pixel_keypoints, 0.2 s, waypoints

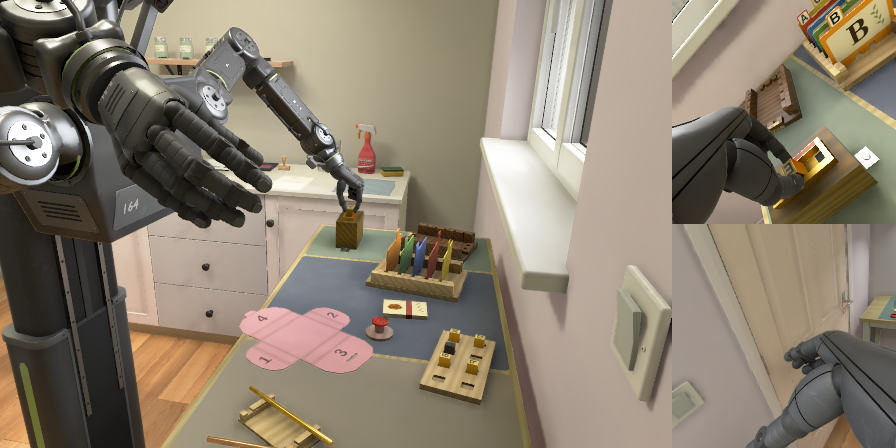R -61 -39 370, 80 51 31, 16 31 -94, 81, tips 13 -10 103, 18 89 104, 3 90 105, -11 90 102, -24 88 86. L 38 -42 1363, -1 94 33, -97 -9 22, 6, tips 13 -26 104, 13 -52 105, 5 -37 54, -8 -35 48, -18 -35 44. Base. Camera 513, 1 -94 -34

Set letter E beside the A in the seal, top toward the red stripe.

R261271501416399501417444501 L514409500510474500517476501t501496499i501505499m500500500r500500500l500500500 B500500500
